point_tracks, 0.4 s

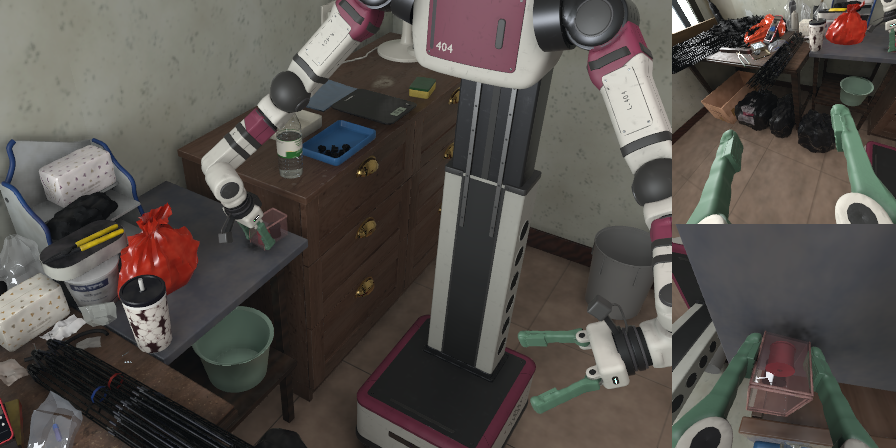R -184 31 1546, 26 58 77, -76 -37 53, 49. L 291 215 946, -90 29 32, 6 -67 74, 100. Camera 944, -1 -81 -58
0: (239.4, 206.2, 1.453)
1: (268.4, 241.5, 1.528)
2: (248.5, 230.7, 1.564)
10: (617.7, 350.6, 0.907)
11: (525.8, 336.3, 0.991)
12: (540.0, 404.5, 0.901)

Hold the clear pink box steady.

0: (239.3, 205.6, 1.452)
1: (266.3, 239.8, 1.530)
2: (250.3, 231.2, 1.559)
10: (617.8, 350.5, 0.907)
11: (525.9, 336.2, 0.991)
12: (540.1, 404.4, 0.902)
